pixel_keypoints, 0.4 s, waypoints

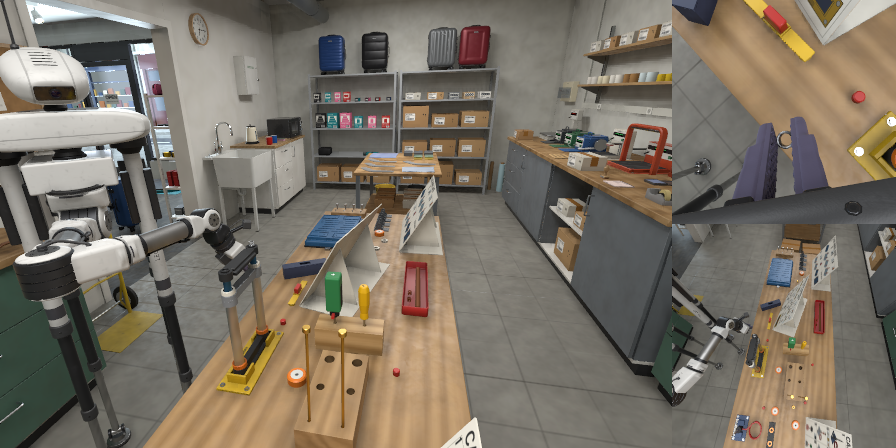R -277 143 1102, 37 68 63, 72 21 -66, 13. Base. Camera 685, -3 -94 -35

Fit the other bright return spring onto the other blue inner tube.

R361504360386547368390550374 B500500500
